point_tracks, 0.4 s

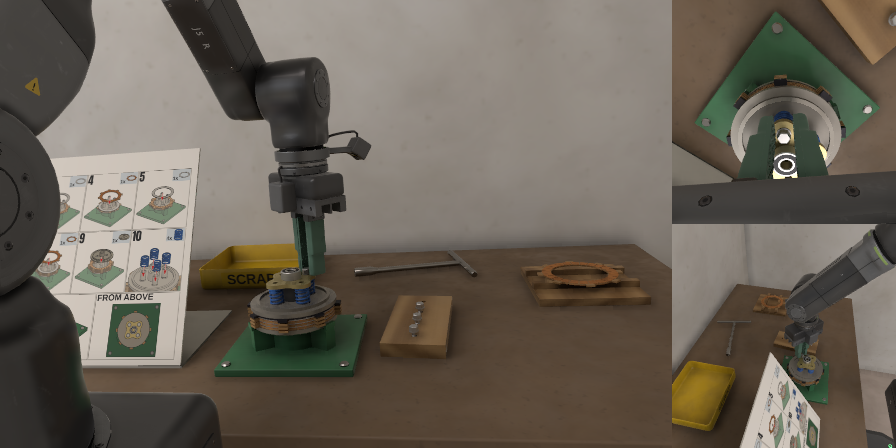R -32 52 724, 7 98 21, 59 13 -80, 14. Base. Camera 1128, -8 -97 -21
0: (302.8, 172.5, 0.699)
1: (303.6, 260.3, 0.738)
2: (318.0, 265.0, 0.710)
base: (0.000, 0.000, 0.000)

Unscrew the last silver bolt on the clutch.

0: (294.4, 173.6, 0.693)
1: (296.1, 262.0, 0.731)
2: (310.5, 266.7, 0.704)
base: (0.000, 0.000, 0.001)
